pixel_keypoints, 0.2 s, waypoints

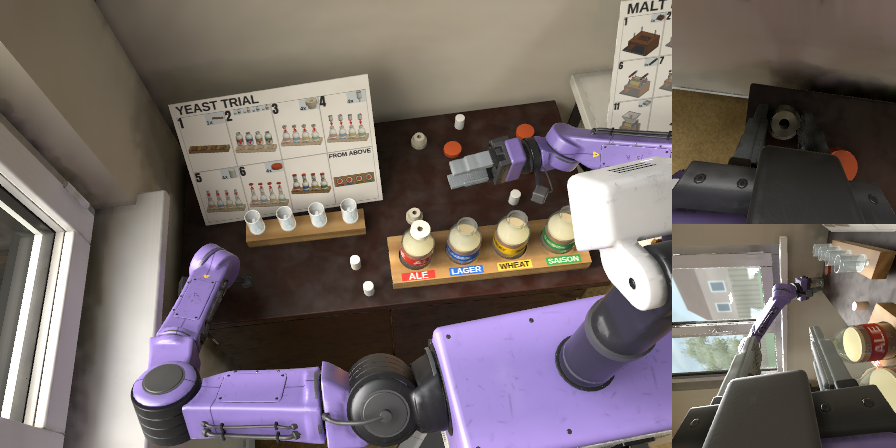R 229 -95 1123, -97 24 5, 13 31 94, 55. L -309 175 1275, -39 44 81, -4 -89 46, 35. Base. Camera 1193, -11 -46 -88

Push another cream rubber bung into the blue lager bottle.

R674404505614410502610435501 L370585488360601487359630491 B500500500
